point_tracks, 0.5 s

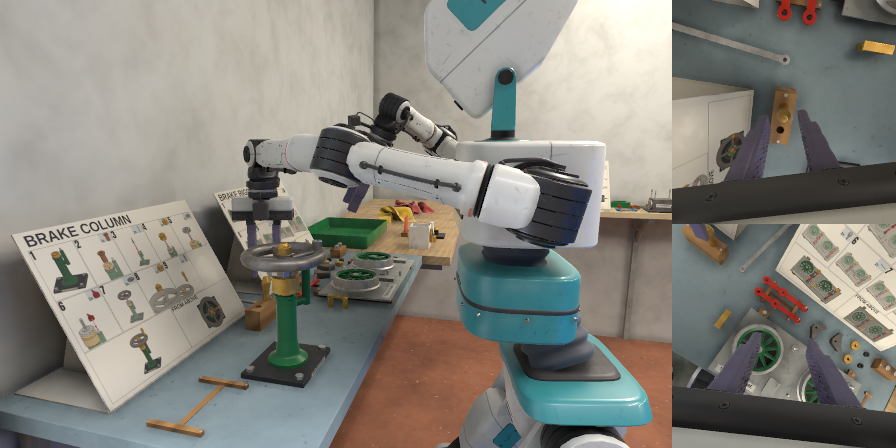R 38 -55 1193, -40 88 27, -14 -35 93, 60. L -157 105 1031, 1 99 17, 100 -1 -1, 37. Camera 1219, -1 -98 -18
0: (369.5, 159.2, 1.160)
1: (352.6, 206.7, 1.155)
2: (347.3, 197.1, 1.230)
10: (262.8, 216.9, 1.010)
11: (277.5, 270.1, 1.031)
12: (251.8, 270.2, 1.031)

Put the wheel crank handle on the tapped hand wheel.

0: (369.5, 159.2, 1.160)
1: (352.6, 206.6, 1.155)
2: (347.3, 197.1, 1.230)
10: (263.3, 228.8, 1.016)
11: (269.7, 281.4, 1.037)
12: (260.6, 281.5, 1.037)
